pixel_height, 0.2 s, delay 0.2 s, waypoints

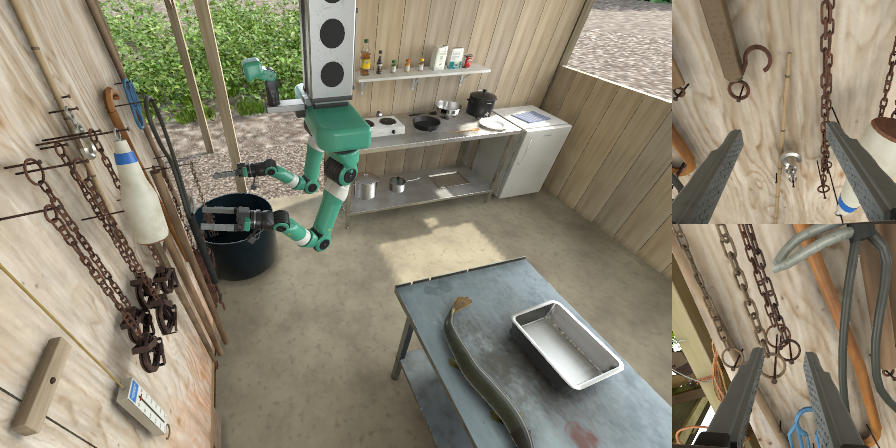R -534 774 1233, -96 3 -26, 24 -38 -89, 38. L -415 656 791, -94 -25 -24, 26 -3 -97, 80. Base. Camera 1251, 1 65 76, 100 -1 0

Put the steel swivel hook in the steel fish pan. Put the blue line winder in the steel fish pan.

R198151588491505513500 L178189705497502510500 B500500500
